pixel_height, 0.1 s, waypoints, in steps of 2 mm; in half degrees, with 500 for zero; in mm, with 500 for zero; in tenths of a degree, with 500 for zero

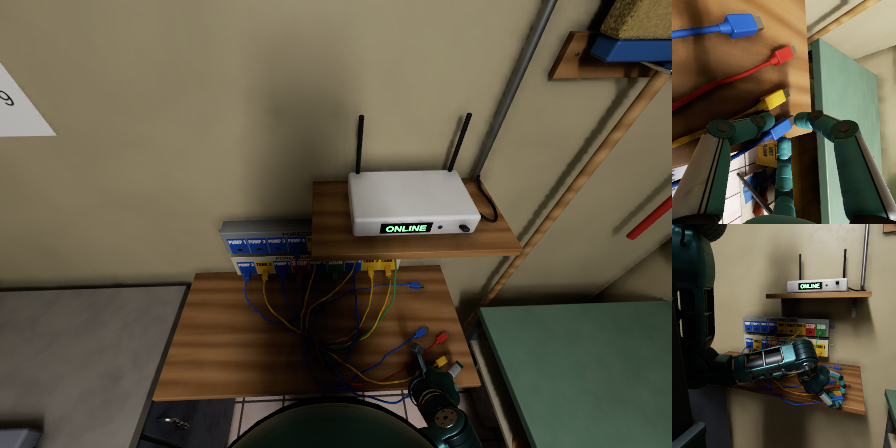R 273 766 210, 58 67 46, 80 -37 -47, 28, tips 0 -22 153, 20 11 153, -20 11 153. Base. Camera 1678, 0 73 68, 100 0 0

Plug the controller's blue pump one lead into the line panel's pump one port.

R447376455499500500491t500505500i495497500m504497500 B500500500
